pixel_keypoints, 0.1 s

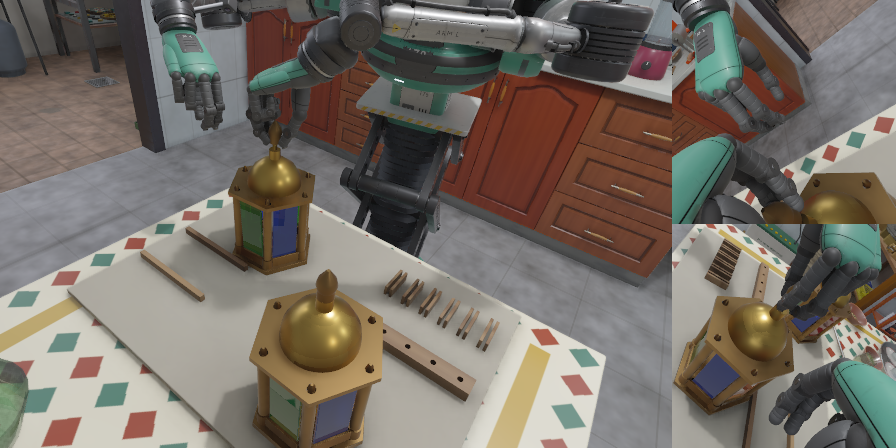R -231 -187 706, -13 82 56, 59 52 -62, 30, tips 15 24 124, 24 69 125, 7 69 125, -10 41 65, -21 39 59. L -94 -137 633, -18 82 55, 89 37 -26, 9, tips 15 -34 124, 24 -58 125, 6 -59 125, -10 -43 56, -22 -42 51. Base. Camera 515, 10 -80 -60

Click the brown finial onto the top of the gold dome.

R365232500362332502375349498t500499500i500500500m500500500r500500499l500500500 L449249497446371499435365496t501491497i499505499m500504499r500500500l500500500 B500500500
